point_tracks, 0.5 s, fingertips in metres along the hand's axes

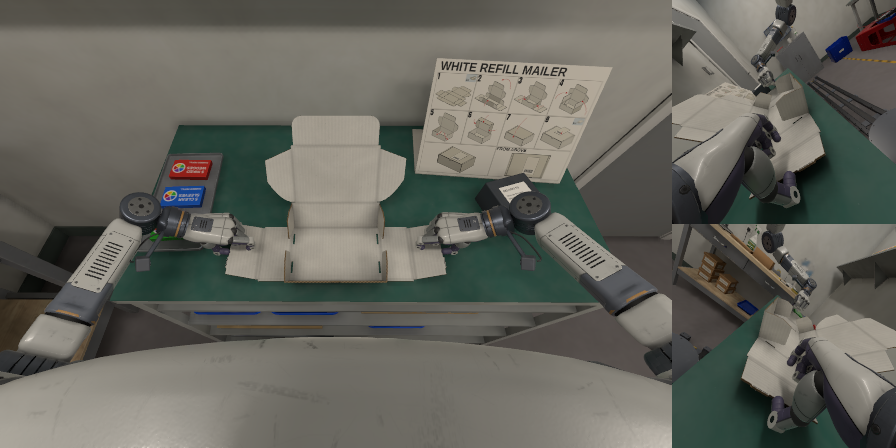R 230 65 713, -35 47 81, -94 -17 -30, 33, tips 16 13 108, 16 78 108, 6 44 74, -10 40 66, -22 39 59. L -232 66 712, 35 47 81, -94 17 30, 31, tips 16 -14 108, 16 -78 107, 6 -44 75, -10 -40 66, -22 -39 60. Base. Head 0 60. Camera 1485, 0 -50 -87
0: (463.8, 227.1, 0.615)
1: (438.0, 251.1, 0.721)
2: (419.9, 248.0, 0.705)
3 thumb: (0.016, 0.013, 0.108)
4 index: (0.016, 0.078, 0.108)
5 middle: (0.006, 0.044, 0.074)
6 ring: (-0.010, 0.040, 0.066)
7 little: (-0.022, 0.039, 0.059)
10: (205.3, 227.8, 0.614)
11: (231.3, 251.6, 0.719)
12: (249.0, 248.5, 0.704)
13 thumb: (0.016, -0.014, 0.108)
14 index: (0.016, -0.078, 0.107)
15 middle: (0.006, -0.044, 0.075)
16 ring: (-0.010, -0.040, 0.066)
17 little: (-0.022, -0.039, 0.060)
base: (0.000, 0.000, 0.000)
head: (0.001, 1.046)

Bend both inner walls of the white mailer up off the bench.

0: (440.6, 218.0, 0.583)
1: (418.5, 244.7, 0.688)
2: (400.6, 242.1, 0.675)
3 thumb: (0.016, 0.018, 0.106)
4 index: (0.016, 0.079, 0.108)
5 middle: (0.006, 0.044, 0.075)
7 little: (-0.021, 0.039, 0.059)
10: (227.9, 218.8, 0.583)
11: (250.4, 245.2, 0.688)
12: (268.3, 242.5, 0.675)
13 thumb: (0.015, -0.018, 0.105)
15 middle: (0.006, -0.043, 0.075)
17 little: (-0.021, -0.039, 0.060)
